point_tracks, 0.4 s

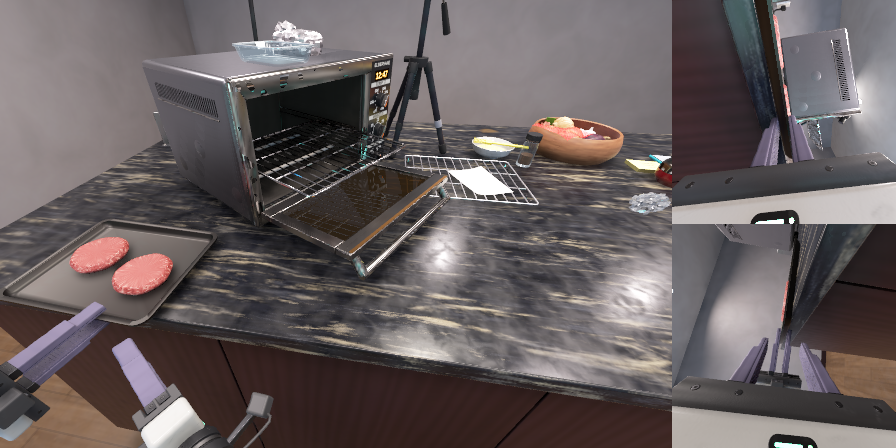R -297 205 426, -76 -38 52, 0 80 59, 56. L -407 157 492, 38 -55 75, 0 -81 -59, 18. Camera 428, 0 -81 -59
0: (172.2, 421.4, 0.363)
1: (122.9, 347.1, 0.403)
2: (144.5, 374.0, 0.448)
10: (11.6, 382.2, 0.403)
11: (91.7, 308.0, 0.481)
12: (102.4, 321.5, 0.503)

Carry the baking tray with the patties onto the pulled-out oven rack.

0: (172.2, 421.5, 0.363)
1: (123.0, 347.1, 0.403)
2: (144.5, 374.0, 0.448)
10: (28.6, 396.0, 0.387)
11: (107.5, 318.9, 0.473)
12: (113.0, 326.1, 0.485)
